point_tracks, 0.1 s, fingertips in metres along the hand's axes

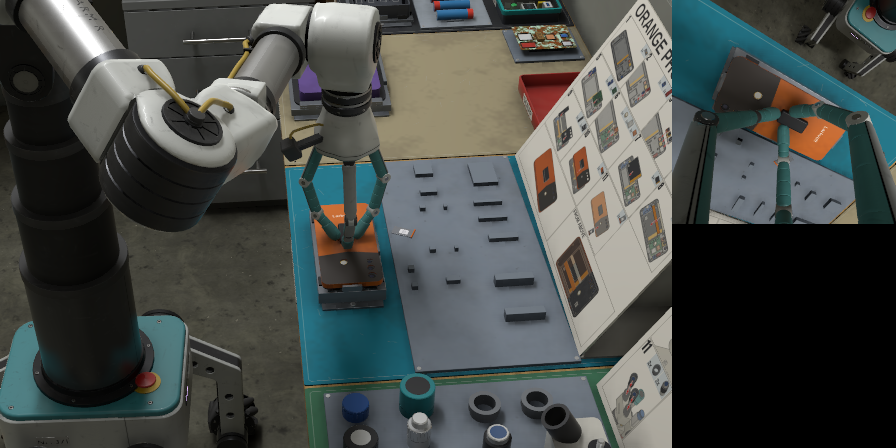R 14 15 1462, 1 78 63, -8 -62 78, 14, tips 0 -12 198, 13 7 198, -13 7 198. Base. Camera 958, 0 -78 -62
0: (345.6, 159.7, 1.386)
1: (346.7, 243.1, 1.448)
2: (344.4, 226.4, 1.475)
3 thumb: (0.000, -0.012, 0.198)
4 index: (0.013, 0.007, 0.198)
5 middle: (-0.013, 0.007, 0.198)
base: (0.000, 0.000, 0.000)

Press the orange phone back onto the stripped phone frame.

0: (345.7, 165.1, 1.391)
1: (346.2, 244.4, 1.459)
2: (344.9, 234.7, 1.474)
3 thumb: (0.000, -0.010, 0.197)
4 index: (-0.001, 0.004, 0.194)
5 middle: (0.000, 0.004, 0.195)
